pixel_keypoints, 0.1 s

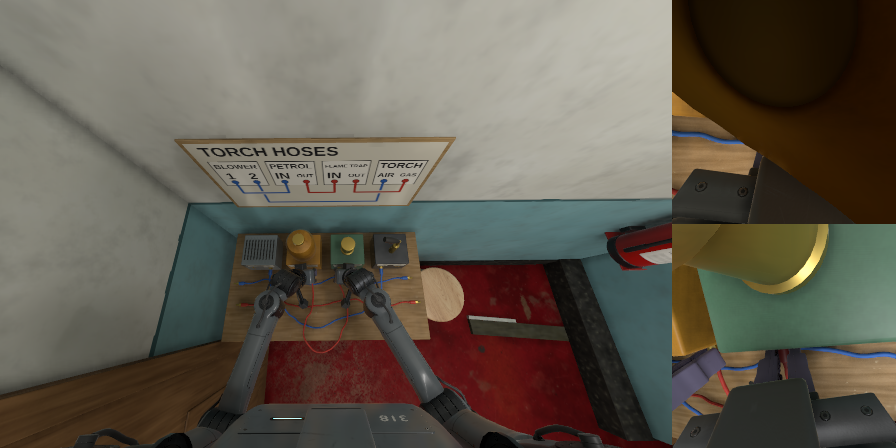R 15 192 887, -29 7 95, 95 9 28, 13. L -96 193 886, 28 6 96, 96 -12 -27, 13. Base. Head 0 69. Camera 1756, 0 -36 -93

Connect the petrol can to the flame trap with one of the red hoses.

R513571505501564507506564502 L462572504477564505472564502
